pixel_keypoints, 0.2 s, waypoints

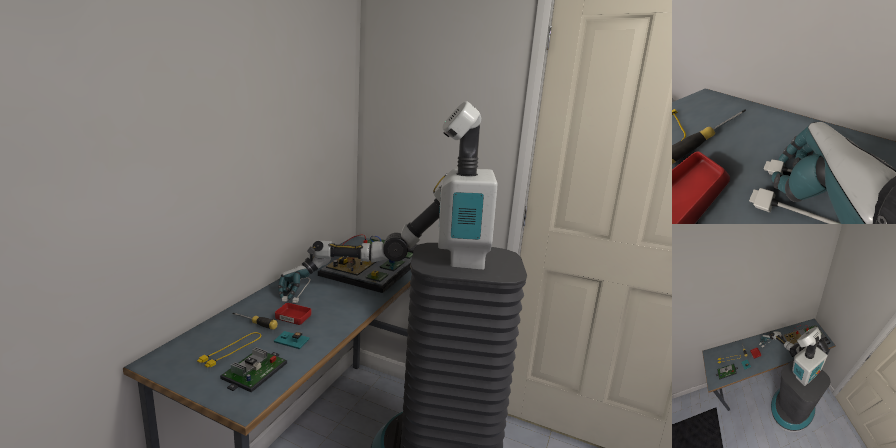R -197 284 1936, -18 88 -43, -97 -9 22, 5, tips 16 33 124, 15 62 126, 6 44 72, -10 40 64, -21 40 57. Base. Camera 888, 1 -95 -31

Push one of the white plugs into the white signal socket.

R456565500452606501449606500t502520493i503478491m500500497r500500497l501501498 B500500500
